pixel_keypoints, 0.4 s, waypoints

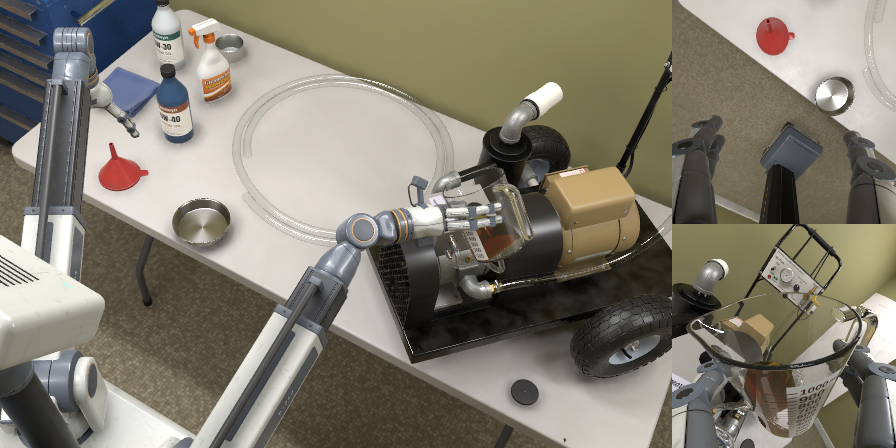R 264 -27 1381, 93 -18 32, 35 14 -93, 112, tips 0 -69 146, 12 61 147, -12 60 147. L -529 -206 1663, -3 62 78, 100 -1 5, 126, tips 0 75 145, 12 -74 147, -12 -74 147. Camera 1554, 4 -62 -79

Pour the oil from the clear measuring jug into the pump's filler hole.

R606517507646494501679504510t500533503i500472501m500471501 L253302500
